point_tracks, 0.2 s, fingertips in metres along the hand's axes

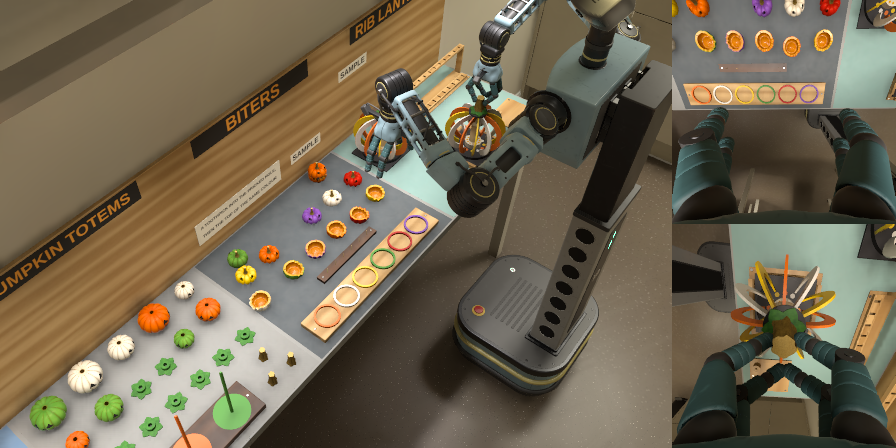R 457 -394 2086, 1 66 75, -83 -41 38, 18, tips 18 -17 130, 19 17 130, -19 5 126, -19 -5 126. L 137 -173 1713, 2 66 75, 64 -58 49, 112, tips 19 66 131, 19 -66 131, -19 -66 131, -19 66 131. Base. Camera 1514, -2 -66 -75
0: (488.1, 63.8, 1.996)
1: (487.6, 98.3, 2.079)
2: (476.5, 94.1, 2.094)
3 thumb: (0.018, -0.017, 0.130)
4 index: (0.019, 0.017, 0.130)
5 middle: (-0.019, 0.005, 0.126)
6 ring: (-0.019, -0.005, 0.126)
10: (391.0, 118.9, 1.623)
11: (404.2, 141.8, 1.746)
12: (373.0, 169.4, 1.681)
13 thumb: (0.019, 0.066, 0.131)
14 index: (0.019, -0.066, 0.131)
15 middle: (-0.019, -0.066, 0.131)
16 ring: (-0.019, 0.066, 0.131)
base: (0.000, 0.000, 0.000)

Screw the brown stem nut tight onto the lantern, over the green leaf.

0: (491.0, 65.9, 1.990)
1: (486.7, 100.5, 2.073)
2: (483.2, 96.0, 2.088)
3 thumb: (0.019, 0.011, 0.115)
4 index: (0.019, -0.024, 0.102)
5 middle: (-0.019, -0.022, 0.106)
6 ring: (-0.019, 0.022, 0.106)
10: (391.0, 118.9, 1.623)
11: (404.2, 141.8, 1.746)
12: (372.9, 169.4, 1.681)
